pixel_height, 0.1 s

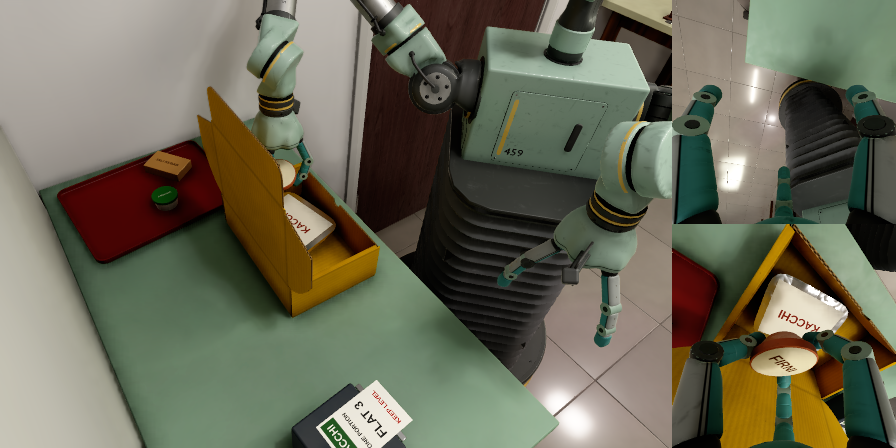R -83 639 711, -1 99 -13, 70 -9 -71, 48, tips 0 -32 145, 27 16 145, -28 16 145. L 349 561 416, 0 100 0, -98 0 19, 142, tips 0 82 147, 71 -41 147, -71 -41 147. Base. Camera 768, 3 73 69, 100 -4 0

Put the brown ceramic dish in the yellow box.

R292207126499495499485t500508498i489494497m511493496 L563288207500500500500 B500500500
